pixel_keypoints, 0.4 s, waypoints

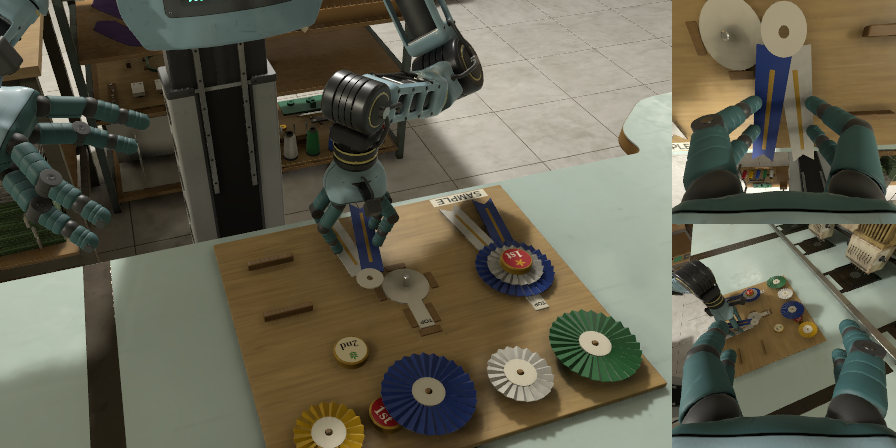R -210 -45 597, 86 39 34, -5 72 -69, 112, tips 19 -66 131, 19 66 131, -19 66 131, -19 -66 131. L 26 14 944, 0 75 66, -97 17 -19, 44, tips 19 30 131, 19 -31 131, -19 -36 131, -19 35 131. Base. Camera 1510, 0 -75 -66

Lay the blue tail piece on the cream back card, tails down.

R147340500297361501255502500 L553407515534509516564500514t500489498i500515496m500515497r500484497 B500500500
